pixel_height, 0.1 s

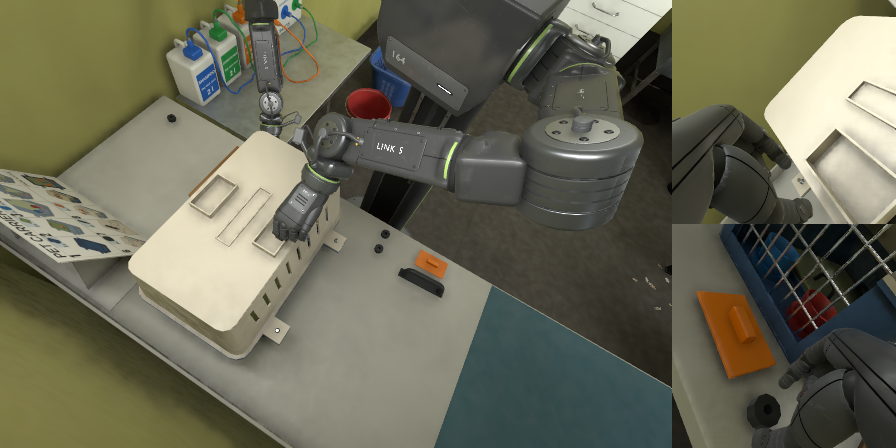R -86 873 626, 0 100 -2, -2 -2 -100, 25, tips 13 13 104, 13 65 105, 5 37 62, -8 34 56, -18 33 50. L -16 558 265, -3 100 -3, 62 4 79, 18, tips 12 -18 105, 13 -60 105, 6 -37 62, -8 -34 56, -18 -33 50. Base. Camera 903, 11 89 45, 99 -12 0

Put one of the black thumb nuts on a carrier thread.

R275169017500500500501t500500500i500501500m500500500r500500500l500500500 L289228345500500500501t500500500i500500500m500500500r500500500l500500500 B500500500
